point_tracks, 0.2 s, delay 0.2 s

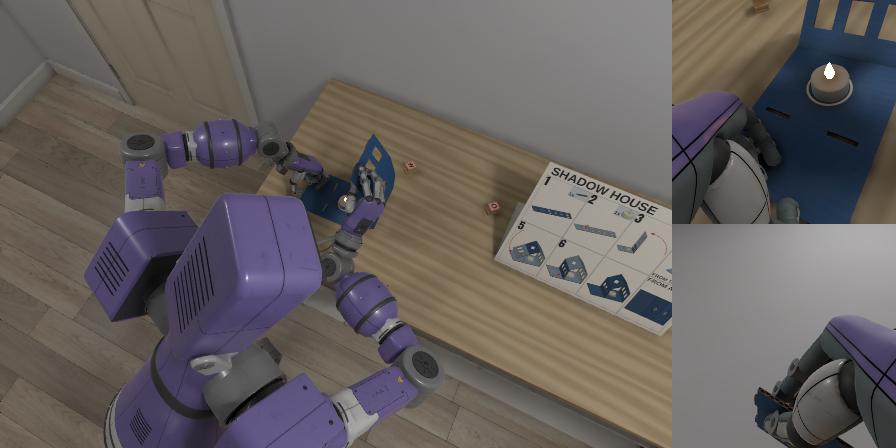R 58 -114 1045, 0 -94 35, 68 -26 -69, 0, tips 16 37 124, 22 52 126, 4 51 124, -12 47 121. L -76 -90 1317, -4 71 70, -89 29 -35, 19, tips 17 -23 106, 17 -71 108, 6 -44 74, -10 -40 66. Base. Camera 1160, -3 -42 -91
0: (362.4, 222.2, 1.004)
1: (357.8, 173.4, 1.052)
2: (364.3, 170.4, 1.038)
3: (0.016, 0.037, 0.124)
4: (0.022, 0.052, 0.126)
5: (0.004, 0.051, 0.124)
6: (-0.012, 0.047, 0.121)
10: (308.1, 156.4, 1.233)
11: (301.7, 192.8, 1.310)
12: (314.4, 189.1, 1.324)
13: (0.017, -0.023, 0.106)
14: (0.017, -0.071, 0.108)
15: (0.006, -0.044, 0.074)
16: (-0.010, -0.040, 0.066)
base: (0.000, 0.000, 0.000)

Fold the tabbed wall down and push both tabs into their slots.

0: (366.5, 227.9, 1.027)
1: (362.2, 183.9, 1.091)
2: (366.6, 179.7, 1.075)
3: (0.017, 0.053, 0.118)
4: (0.020, 0.040, 0.122)
5: (0.004, 0.050, 0.123)
6: (-0.012, 0.045, 0.120)
10: (308.3, 159.4, 1.246)
11: (299.5, 195.9, 1.319)
12: (314.1, 192.0, 1.337)
13: (0.016, -0.023, 0.106)
14: (0.014, -0.083, 0.114)
